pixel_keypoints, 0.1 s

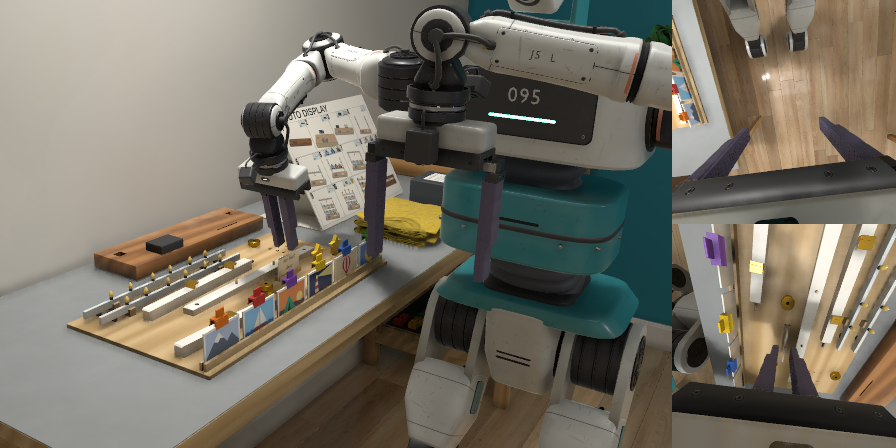R -98 33 1441, 12 83 54, -86 -19 48, 21. L 107 39 884, -3 95 31, 85 19 -49, 128. Base. Camera 574, 3 -95 -31

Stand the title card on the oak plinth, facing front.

R439449502458530501441524501 L596401500 B500500500
